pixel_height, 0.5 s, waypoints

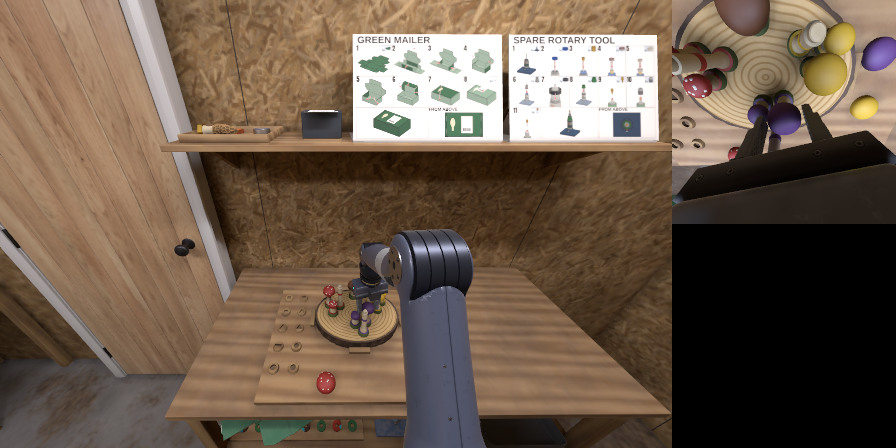R 109 626 531, 0 100 -1, 96 0 27, 52. Base. Camera 760, 0 49 87, 100 0 0

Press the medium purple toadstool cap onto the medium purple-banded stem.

R367301157501500500468 B500500500
